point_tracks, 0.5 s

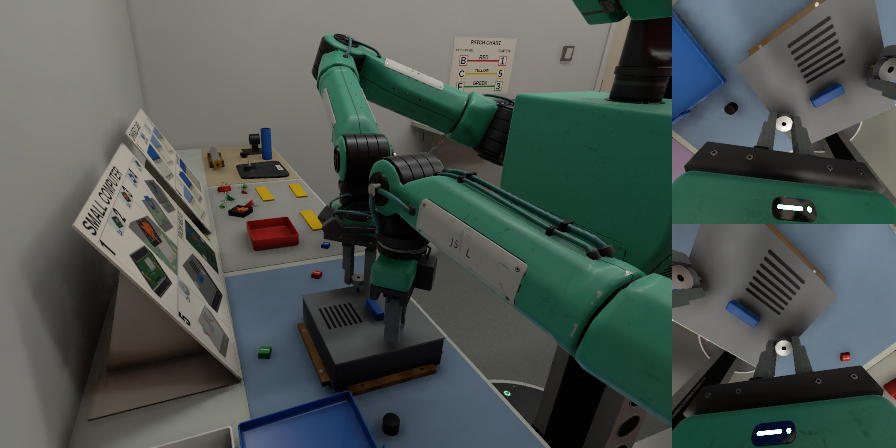R 39 92 674, -1 92 40, -93 -16 34, 23. L 83 144 555, -1 92 40, 38 -36 85, 22. Base. Camera 430, 1 -92 -40
0: (360.1, 211.9, 0.626)
1: (369.6, 279.7, 0.666)
2: (345.8, 274.4, 0.681)
10: (400.4, 249.0, 0.507)
11: (397.4, 316.5, 0.573)
12: (390.0, 333.9, 0.537)
base: (0.000, 0.000, 0.000)

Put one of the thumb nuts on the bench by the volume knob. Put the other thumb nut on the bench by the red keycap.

0: (358.0, 202.5, 0.630)
1: (361.1, 269.0, 0.675)
2: (350.1, 266.7, 0.682)
10: (421.1, 247.8, 0.474)
11: (413.8, 324.2, 0.530)
12: (410.6, 333.2, 0.513)
